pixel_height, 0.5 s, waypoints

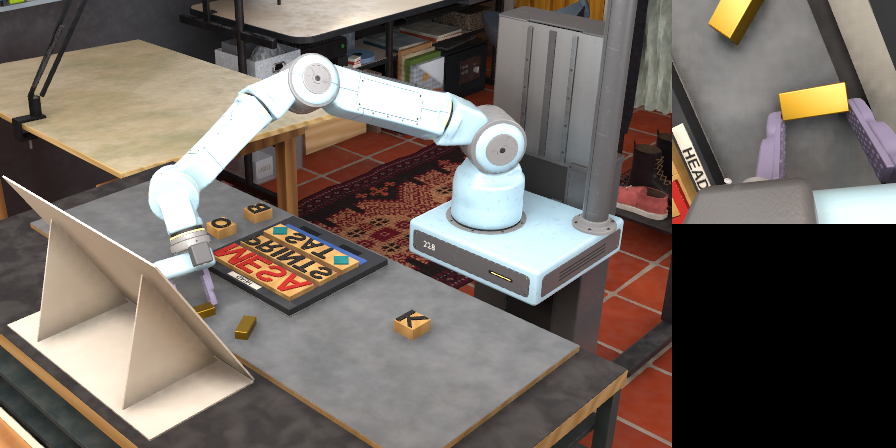R -228 827 1350, 31 82 -48, -85 0 -53, 49. Base. Camera 855, -1 45 89, 100 1 0

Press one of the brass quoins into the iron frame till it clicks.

R207276071502502501491 B500500500
